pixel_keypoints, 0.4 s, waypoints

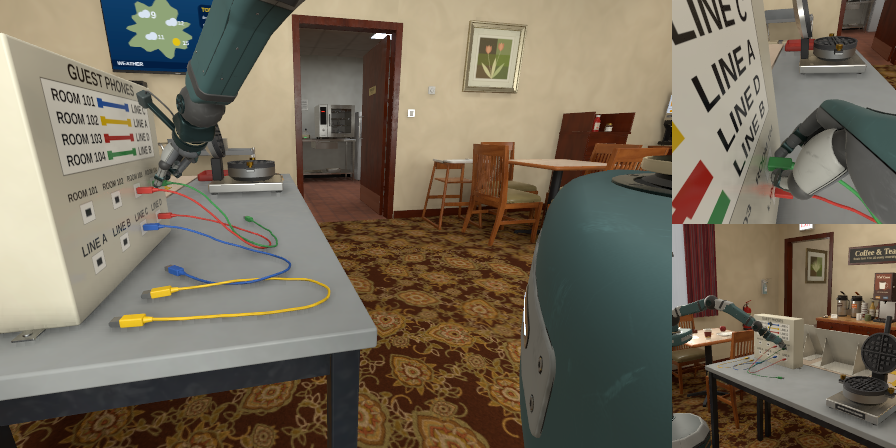R -392 -98 694, -68 71 15, -1 -22 98, 4, tips 8 34 122, 15 61 126, 7 45 63. Base. Camera 1023, 0 -96 -28

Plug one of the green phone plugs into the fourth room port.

R357372501321435496328432507t505494502i500506499m499499508 B500500499
